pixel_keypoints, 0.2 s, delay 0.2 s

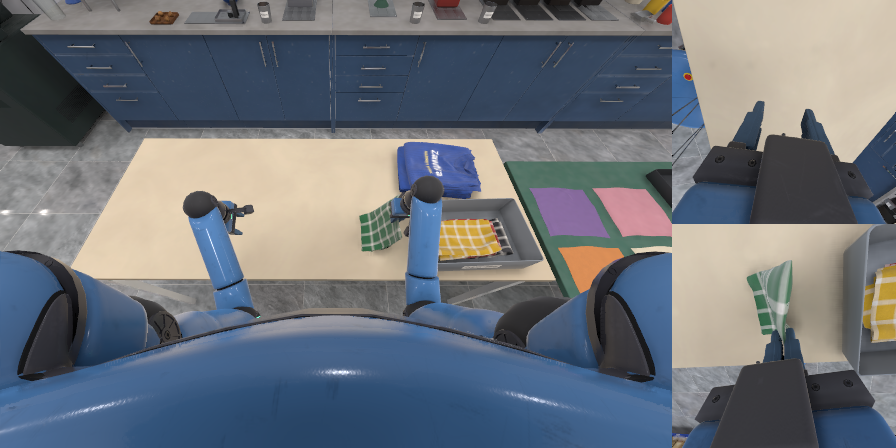R 206 -20 778, -11 29 95, 99 1 11, 8. L -346 0 793, 0 21 98, 1 -98 21, 55. Base. Head 0 62. Camera 863, 0 -47 -88

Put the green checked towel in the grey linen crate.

R590472503576492505581492501 L385486500403483500401514500
